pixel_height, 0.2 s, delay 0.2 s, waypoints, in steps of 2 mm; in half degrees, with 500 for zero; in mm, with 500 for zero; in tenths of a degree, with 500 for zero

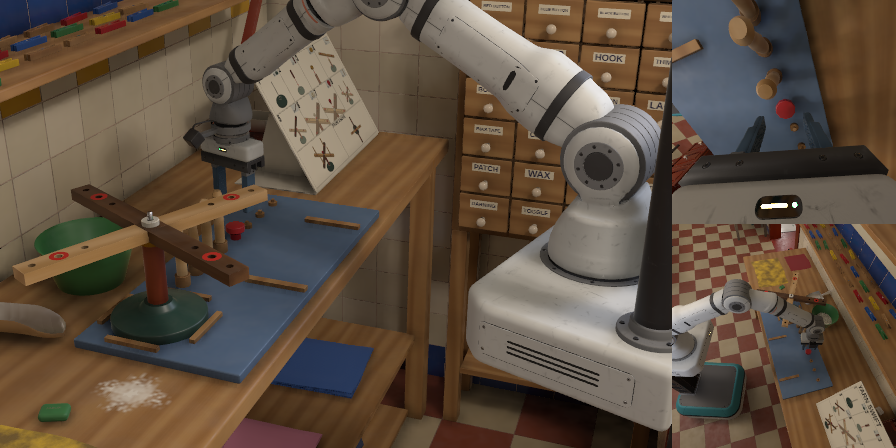R -189 647 1525, 0 100 0, -81 0 59, 54. Base. Camera 1539, 0 41 91, 100 1 0

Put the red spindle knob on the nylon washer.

R234214432 B500500500
